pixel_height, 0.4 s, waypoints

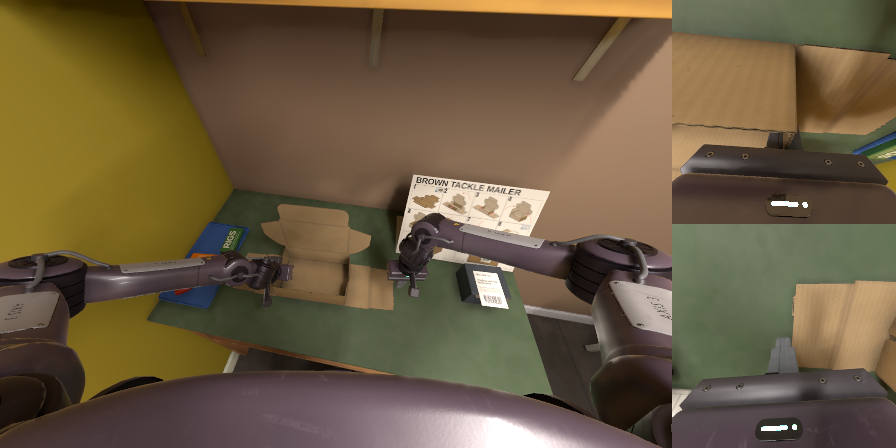R 213 717 305, 0 100 0, -100 0 2, 0. L -188 733 367, 7 86 50, -99 0 14, 3. Base. Head 2 52. Camera 757, 0 79 61, 100 0 0

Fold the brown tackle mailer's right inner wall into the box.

R395285011500500500500 L283269019500500500497 B500500500 E500500
